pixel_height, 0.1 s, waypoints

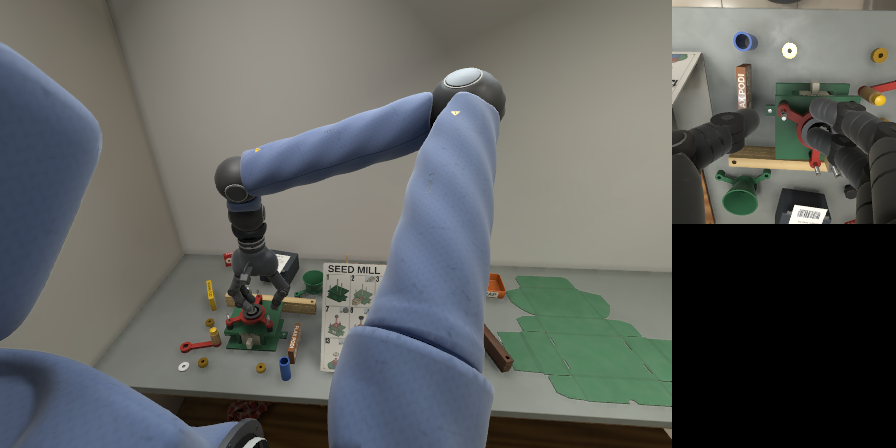R -197 594 601, -1 100 0, -99 -1 12, 44, tips 0 -34 176, 15 32 178, -15 33 178. Base. Camera 798, 0 51 86, 100 1 0

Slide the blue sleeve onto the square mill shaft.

R269320165500495499501t500500500i500500500m500500500 B500500500
